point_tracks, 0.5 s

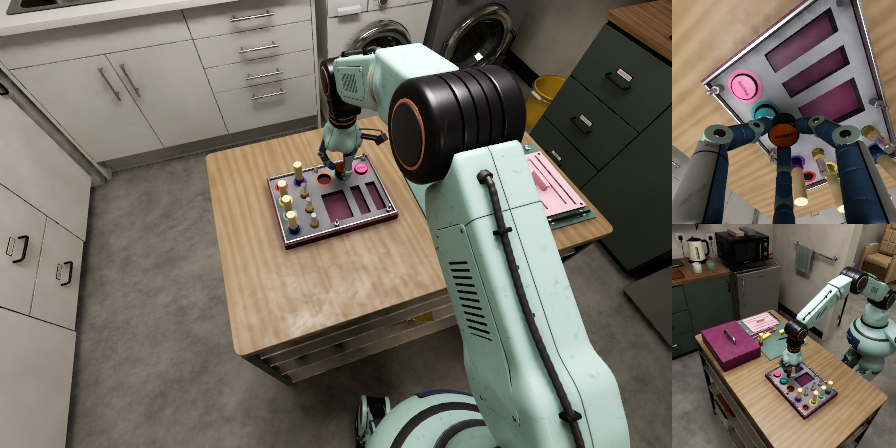R 15 -147 810, 1 52 85, -69 62 -37, 30, tips 0 -23 146, 19 11 146, -21 12 146. Base. Head 7 59. Camera 700, 0 -52 -85
0: (341.4, 129.8, 0.708)
1: (347.5, 160.6, 0.820)
2: (334.1, 171.4, 0.801)
3: (0.000, -0.023, 0.146)
4: (0.019, 0.011, 0.146)
5: (-0.021, 0.012, 0.146)
base: (0.000, 0.000, 0.000)
head: (0.124, 1.024)

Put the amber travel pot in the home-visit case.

0: (321.5, 134.6, 0.736)
1: (327.6, 164.8, 0.846)
2: (318.3, 172.4, 0.832)
3: (0.000, -0.009, 0.140)
4: (0.006, 0.003, 0.139)
5: (-0.004, 0.001, 0.138)
